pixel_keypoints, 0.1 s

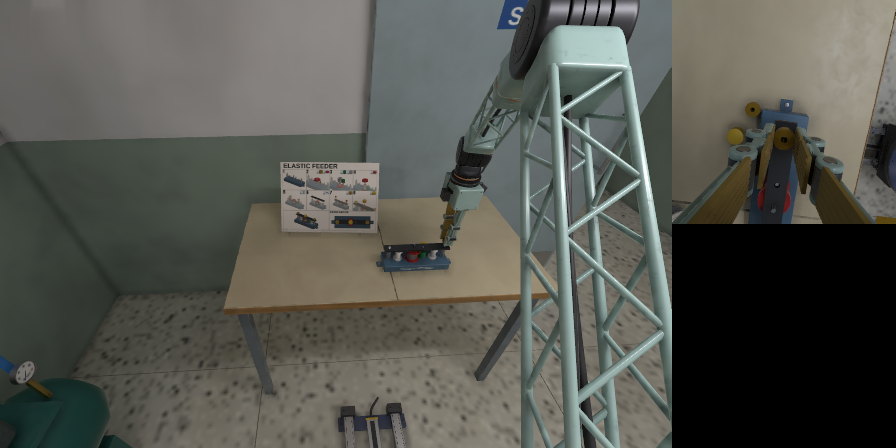R 410 47 1115, 0 78 63, 6 63 -78, 26. Camera 1670, 0 -78 -63

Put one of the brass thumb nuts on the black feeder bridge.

R617479500608515491611520509
